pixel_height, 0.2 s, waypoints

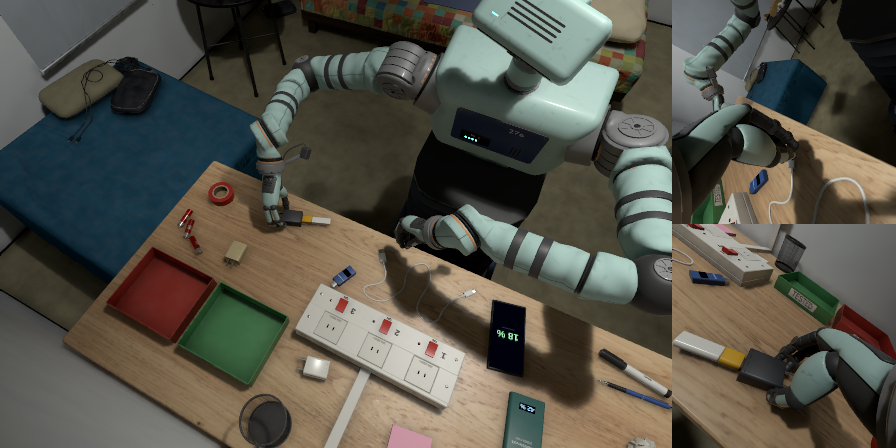R -127 864 537, 27 96 -11, -35 -1 -94, 29, tips 7 19 104, 21 62 106, 5 59 105. L 157 822 436, -12 99 -10, 66 1 -75, 0, tips 12 -38 104, 20 -45 105, 5 -45 106. Camera 881, 0 86 51, 100 0 0

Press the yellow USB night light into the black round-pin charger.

R284215017500500500502t500499500i500502500m500502500 L406243059t501496498i499502500m500503498
